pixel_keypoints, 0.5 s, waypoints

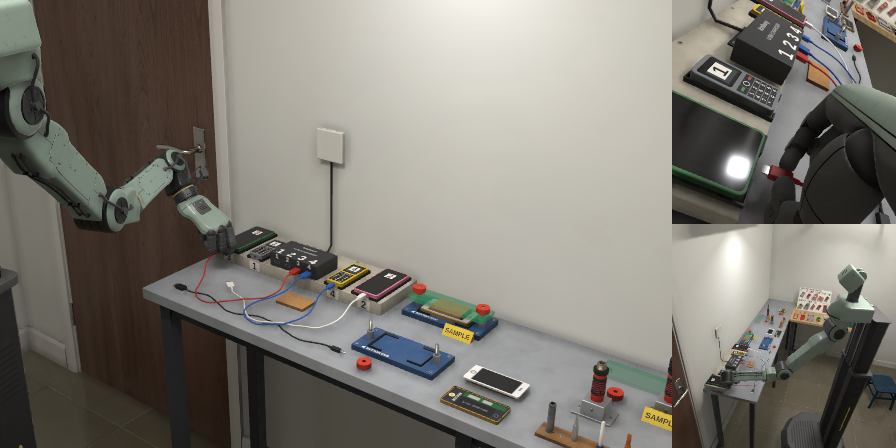R -295 78 2148, 11 88 46, 73 24 -64, 0, tips 22 42 128, 25 68 131, 8 54 76, -13 52 67. Base. Camera 1728, 0 -92 -38

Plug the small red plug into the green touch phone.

R376483500385542501388543503t501503499i501496498m500500499r500500499 B500500500
